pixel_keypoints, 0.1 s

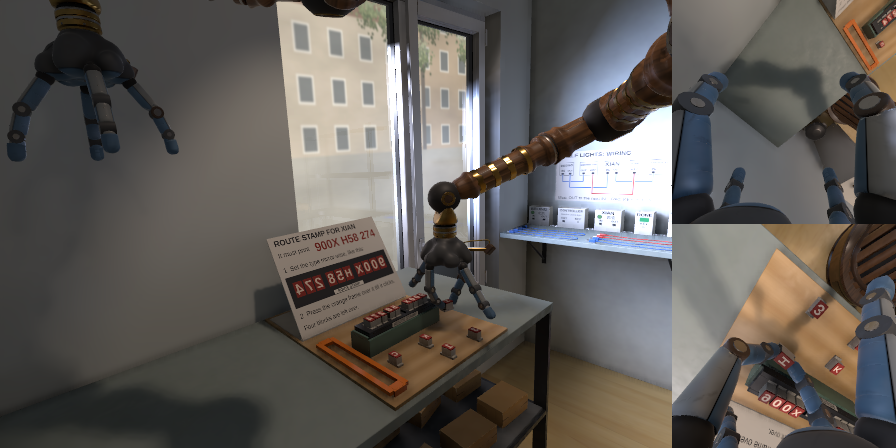R 301 208 951, 8 98 18, -87 16 -47, 23, tips 0 -22 179, 137 0 165, 0 21 179, -137 0 165. L -397 -129 594, 8 98 18, 78 -17 60, 195, tips 0 110 179, 110 0 179, 0 -110 179, -110 0 179. Base. Camera 483, -8 -98 -18

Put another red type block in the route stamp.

R598543494601603497596610489t500501499i505500495m500498499r496500496 L254274500335382500184389500 B500500500
